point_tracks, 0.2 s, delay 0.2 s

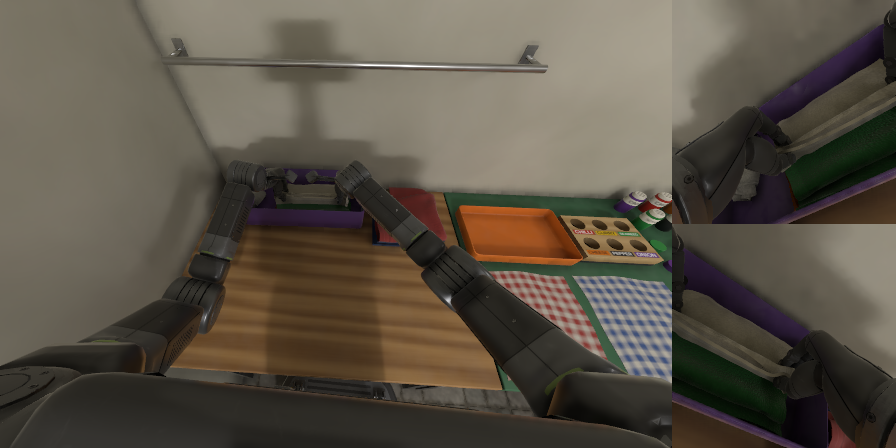R 12 -91 778, -11 54 84, 5 -84 54, 2, tips 14 33 125, 21 50 126, 2 49 126, -13 47 121, -28 87 110. L -175 -100 784, 11 54 83, -5 84 -54, 3, tips 15 -31 125, 22 -49 125, 8 -50 126, -12 -47 122, -27 -88 110. Base. Head 5 52. Camera 1418, 0 -60 -80
0: (343.5, 169.6, 0.678)
1: (338.4, 198.3, 0.772)
2: (338.7, 193.2, 0.784)
3: (0.014, 0.033, 0.125)
4: (0.021, 0.050, 0.126)
5: (0.002, 0.049, 0.126)
6: (-0.013, 0.047, 0.121)
7: (-0.028, 0.087, 0.110)
10: (271.1, 167.0, 0.684)
11: (282.5, 196.1, 0.778)
12: (283.7, 190.8, 0.790)
13: (0.015, -0.031, 0.125)
14: (0.022, -0.049, 0.125)
15: (0.008, -0.050, 0.126)
16: (-0.012, -0.047, 0.122)
17: (-0.027, -0.088, 0.110)
base: (0.000, 0.000, 0.000)
head: (0.087, 0.906)

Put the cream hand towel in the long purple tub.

0: (343.2, 170.7, 0.682)
1: (338.3, 200.3, 0.773)
2: (338.5, 195.9, 0.785)
3: (0.019, 0.072, 0.107)
4: (0.018, 0.030, 0.115)
5: (0.005, 0.038, 0.120)
7: (-0.027, 0.088, 0.110)
10: (271.5, 168.3, 0.689)
11: (282.4, 198.2, 0.779)
12: (283.5, 193.8, 0.791)
13: (0.020, -0.071, 0.106)
14: (0.018, -0.028, 0.116)
15: (0.005, -0.038, 0.120)
16: (-0.012, -0.047, 0.121)
17: (-0.027, -0.089, 0.110)
